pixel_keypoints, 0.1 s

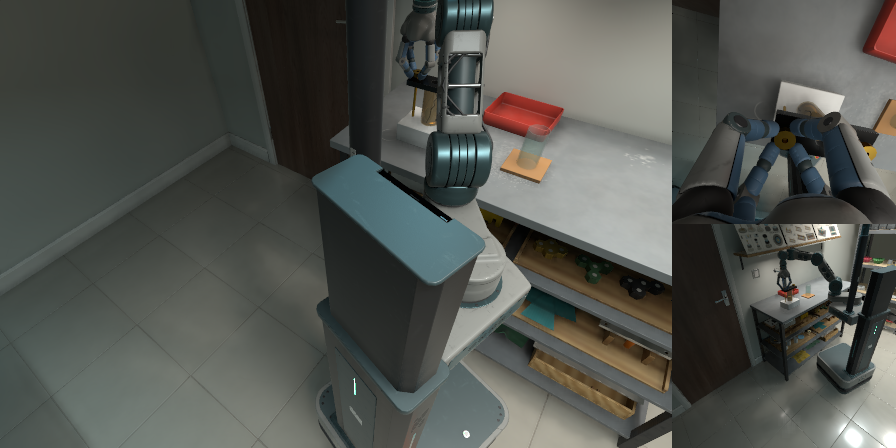R 233 -439 1084, 5 69 73, 36 67 -65, 27, tips 0 -22 156, 24 0 157, 0 24 157, -22 0 157. Base. Camera 1564, -5 -69 -73

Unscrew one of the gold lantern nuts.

R585204500575264502585276497t500498500i503500500m500503500r497500500 B500500500
